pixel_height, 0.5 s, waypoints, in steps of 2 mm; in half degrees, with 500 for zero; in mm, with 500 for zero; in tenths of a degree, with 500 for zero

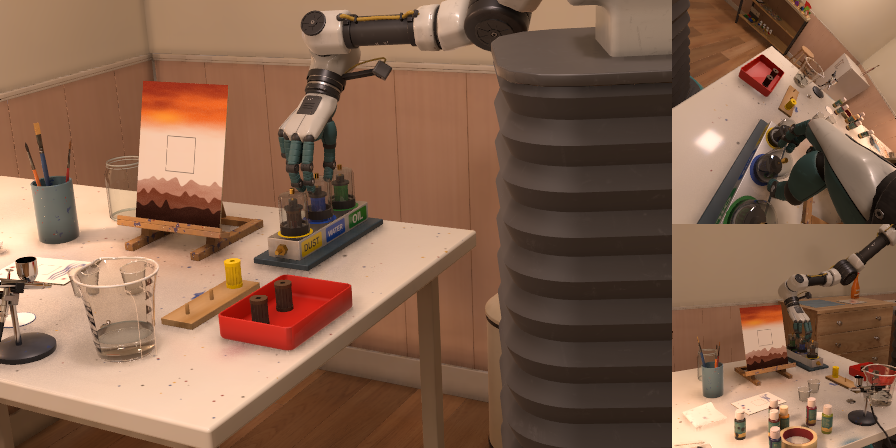R -63 496 1776, 0 100 0, -54 0 -84, 49, tips 15 15 124, 24 78 126, 6 79 126, -10 40 65, -22 40 59. Base. Camera 1338, -2 31 95, 100 6 0

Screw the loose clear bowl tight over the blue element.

R315179421500466499499t500500500i500500500m500500500r500500500l501499501 B500500500
